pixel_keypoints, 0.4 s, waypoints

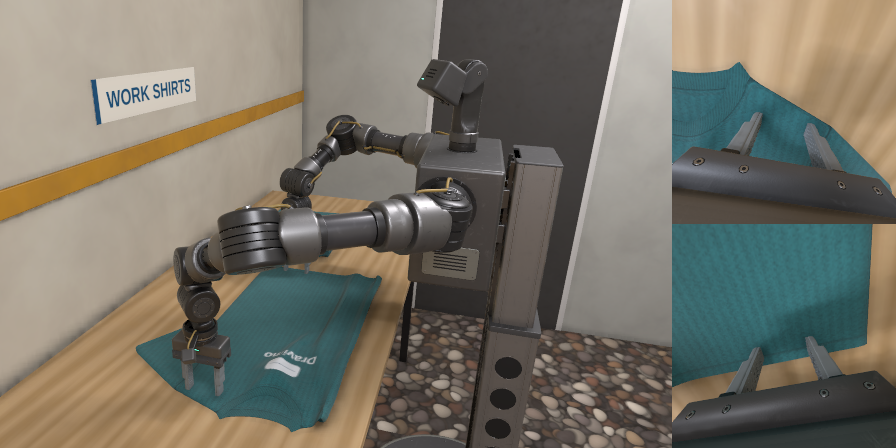R -127 141 1676, -3 94 35, -97 -11 23, 60. L -282 346 1120, -3 94 35, -97 -12 23, 59. Base. Camera 749, 3 -93 -35

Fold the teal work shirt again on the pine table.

R460515501472569501448564501 L365671502 B500500500
